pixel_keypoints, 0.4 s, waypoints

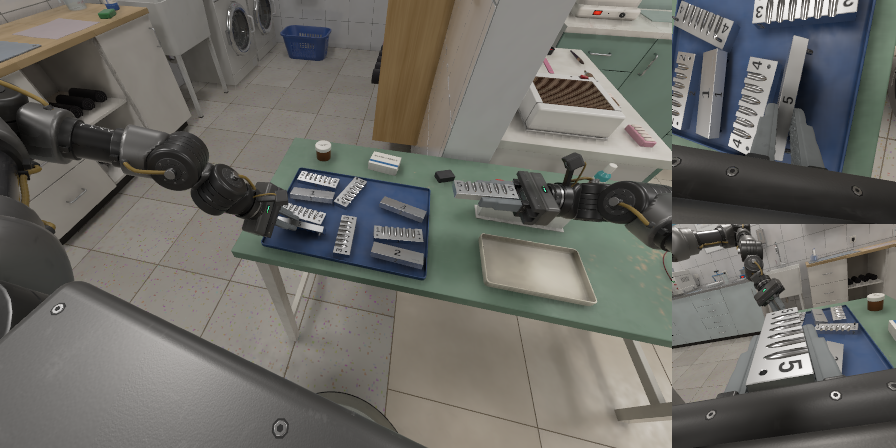R 307 -63 569, -99 -10 8, 12 -77 63, 40. L -108 -4 672, 51 28 81, -25 95 -17, 14. Camera 564, 0 -63 -78

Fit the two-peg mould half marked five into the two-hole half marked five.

R706461499649466505644441494 L419472501451523494460471508
